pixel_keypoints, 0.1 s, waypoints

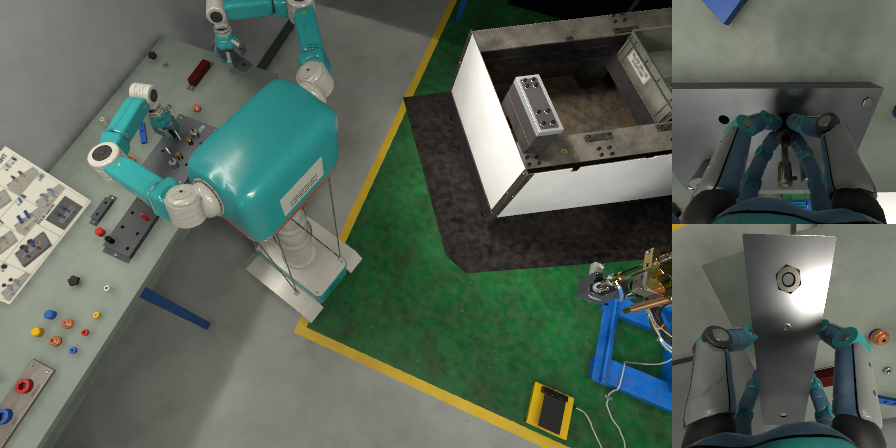R -404 -644 1544, 2 40 92, -99 11 -3, 53, tips 0 -35 123, 34 0 122, 0 32 122, -31 0 122. L -637 -351 1517, 2 39 92, -36 -86 37, 14, tips 0 13 122, 12 0 122, 0 -14 122, -16 0 121. Base. Camera 1298, -1 -40 -92

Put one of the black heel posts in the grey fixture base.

R388215500404252500389254500t500505499i494498499m503497500r501497500 L321332500334359499335366502t500493497i490499495m499512494r511500495 B500500500
